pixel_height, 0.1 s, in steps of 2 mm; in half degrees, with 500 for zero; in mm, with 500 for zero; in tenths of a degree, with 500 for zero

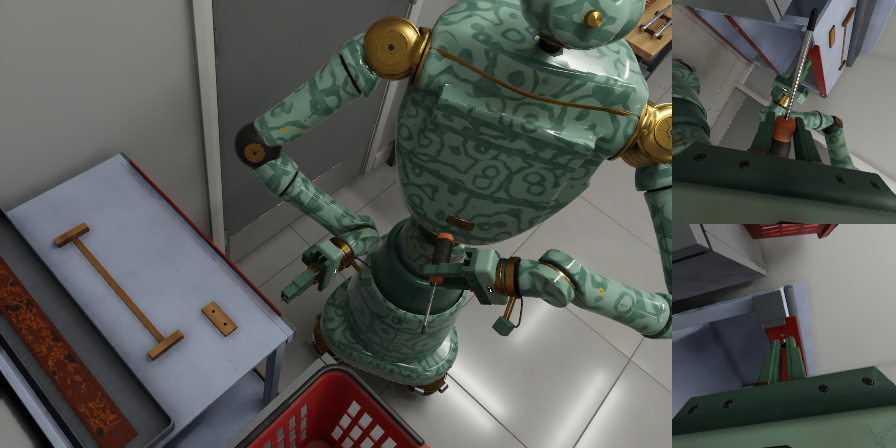R 41 927 476, -70 0 -71, 0 -100 0, 8. L 295 802 466, -75 60 29, -59 -80 12, 26. Base. Camera 1838, 12 81 57, 99 -14 0

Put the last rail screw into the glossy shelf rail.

R287294455500500500492 L433275518500500500474 B500500500
